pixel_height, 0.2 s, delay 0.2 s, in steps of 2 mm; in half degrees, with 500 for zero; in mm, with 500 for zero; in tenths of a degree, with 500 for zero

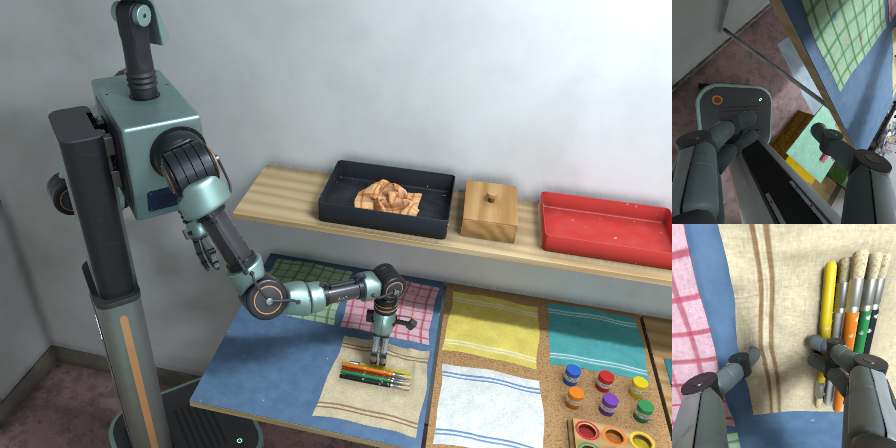R 145 1176 1120, -1 100 -4, -23 -4 -97, 52, tips 0 -35 146, 12 34 146, -12 34 147. L -352 1141 1436, 39 83 -40, 42 -55 -72, 59, tips 0 39 146, 12 -38 146, -12 -38 146. Base. Camera 1975, 1 56 83, 100 -2 0

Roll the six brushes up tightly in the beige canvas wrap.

R380353399500500500512t500493499i500507500m500506500 L212264417500500500501t500500500i500500500m500500500 B500500500
